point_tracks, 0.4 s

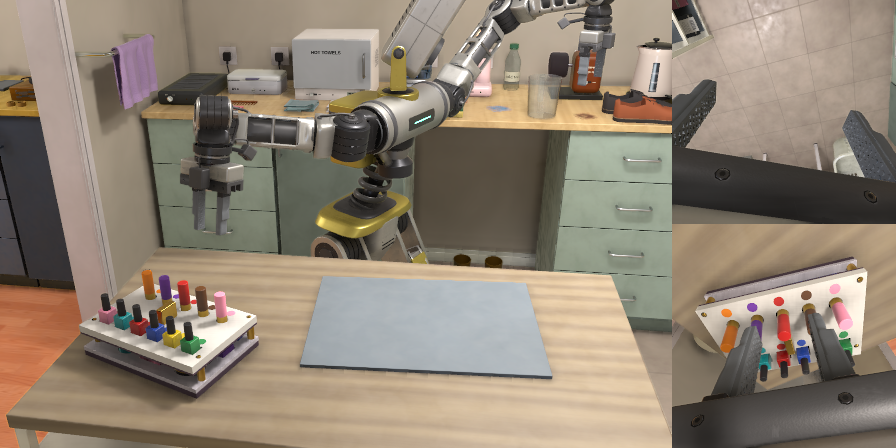R -234 3 1278, -8 96 26, 87 19 -46, 41. L 668 -388 1802, 2 91 41, 61 -34 71, 110. Base. Camera 738, -2 -91 -42
0: (211.1, 160.9, 1.247)
1: (196.6, 221.3, 1.293)
2: (222.3, 227.7, 1.264)
10: (595.6, 28.3, 1.752)
11: (597.8, 70.8, 1.848)
12: (580.6, 80.1, 1.756)
base: (0.000, 0.000, 0.000)

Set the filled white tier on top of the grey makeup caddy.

0: (213.5, 162.1, 1.252)
1: (199.5, 222.2, 1.298)
2: (225.2, 228.5, 1.270)
10: (595.6, 28.2, 1.752)
11: (597.9, 70.7, 1.848)
12: (580.6, 80.0, 1.755)
